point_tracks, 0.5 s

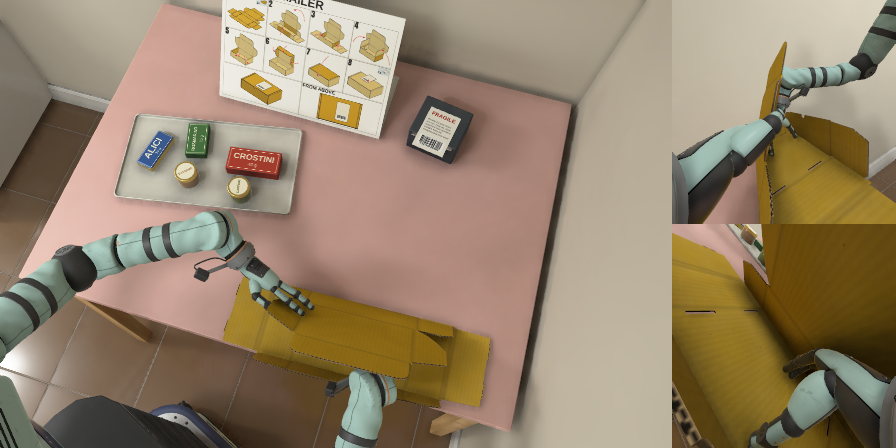R 57 265 1282, 2 36 93, 2 -93 36, 79, tips 12 -6 104, 18 85 105, 4 85 105. L -130 171 1256, 16 78 60, -89 -14 42, 33, tips 55 -79 59, 28 -120 82, 4 -128 85. Base. Camera 2080, 0 -38 -93
0: (363.6, 337.8, 1.170)
1: (361.9, 372.0, 1.264)
2: (362.0, 325.1, 1.299)
3: (0.012, -0.006, 0.104)
4: (0.018, 0.085, 0.105)
5: (0.004, 0.085, 0.105)
10: (258.6, 262.6, 1.184)
11: (261.5, 302.9, 1.267)
12: (283.2, 308.1, 1.245)
13: (0.055, -0.079, 0.059)
14: (0.028, -0.120, 0.082)
15: (0.004, -0.128, 0.085)
base: (0.000, 0.000, 0.000)

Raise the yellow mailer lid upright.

0: (363.7, 338.2, 1.185)
1: (361.7, 373.1, 1.277)
2: (361.4, 328.6, 1.314)
3: (0.012, -0.002, 0.105)
4: (0.018, 0.085, 0.106)
5: (0.005, 0.086, 0.107)
10: (259.4, 262.6, 1.186)
11: (261.5, 302.7, 1.270)
12: (283.9, 308.2, 1.247)
13: (0.063, -0.078, 0.049)
14: (0.019, -0.123, 0.077)
